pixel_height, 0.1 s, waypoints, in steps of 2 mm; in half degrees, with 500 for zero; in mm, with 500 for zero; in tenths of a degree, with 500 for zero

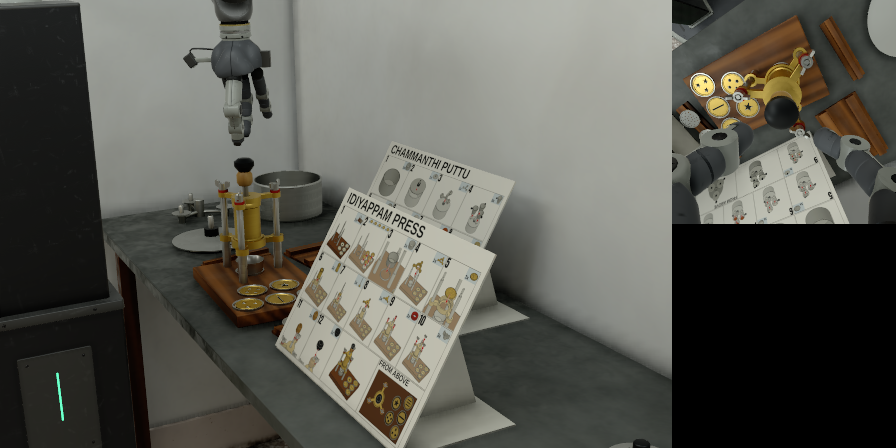R -193 334 1786, 1 100 1, 10 -1 99, 52, tips 0 -39 176, 30 123 159, 0 36 178, -30 122 159. Base. Camera 1437, -1 29 96, 100 3 0

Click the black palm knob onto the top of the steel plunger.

R240121559499500501501t500499499i500503497m500500500r500504496 B499500500
